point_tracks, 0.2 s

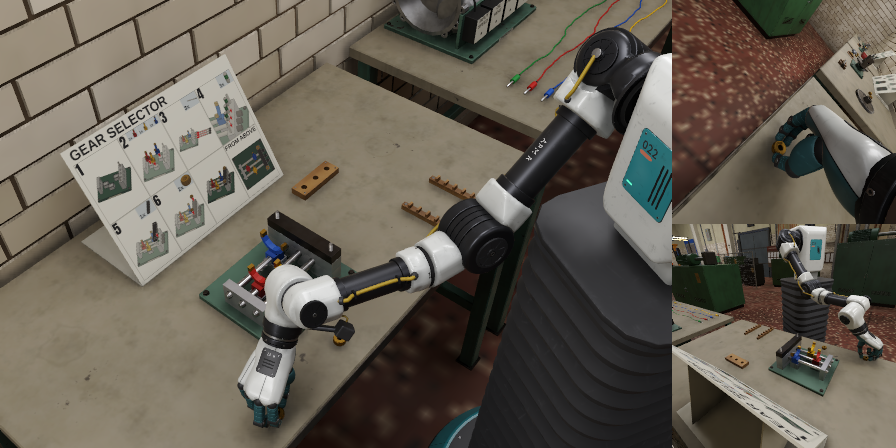R -100 315 1203, -1 69 72, -39 66 -64, 18, tips 15 30 124, 24 63 126, 6 62 126, -10 40 63, -21 39 57. Base. Camera 1954, 1 -69 -72
0: (271.8, 371.0, 1.116)
1: (280.7, 400.4, 1.215)
2: (270.7, 418.9, 1.191)
3: (0.015, 0.030, 0.124)
4: (0.024, 0.063, 0.126)
5: (0.006, 0.062, 0.126)
6: (-0.010, 0.040, 0.063)
7: (-0.021, 0.039, 0.057)
base: (0.000, 0.000, 0.000)

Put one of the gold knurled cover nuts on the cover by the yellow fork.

0: (273.6, 362.2, 1.113)
1: (280.5, 395.9, 1.207)
2: (274.7, 407.2, 1.193)
3: (0.016, 0.044, 0.120)
4: (0.023, 0.055, 0.123)
5: (0.006, 0.055, 0.123)
6: (-0.010, 0.040, 0.061)
7: (-0.020, 0.039, 0.055)
